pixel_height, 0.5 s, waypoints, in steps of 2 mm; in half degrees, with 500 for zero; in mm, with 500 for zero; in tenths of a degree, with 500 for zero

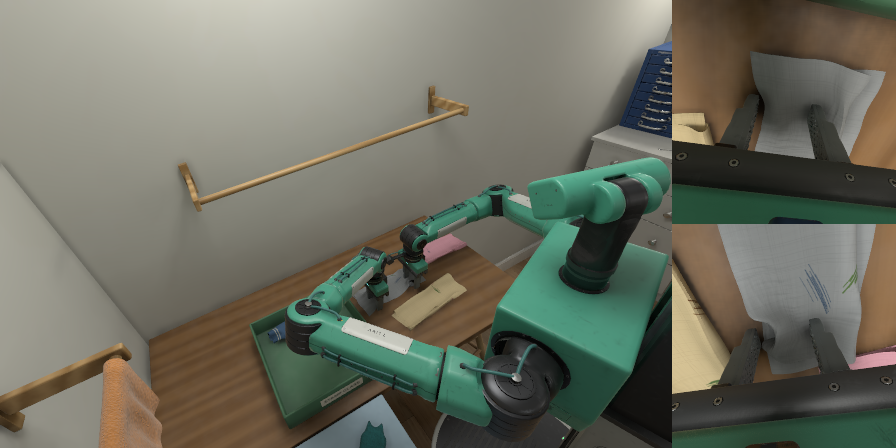R 159 937 862, -3 100 3, -47 -4 88, 49. L 17 937 779, -1 100 4, -46 -4 88, 49. Base. Camera 1730, -8 60 80, 99 13 0

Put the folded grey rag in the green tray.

R408278395501500500487 L372299395502500501487 B500500500
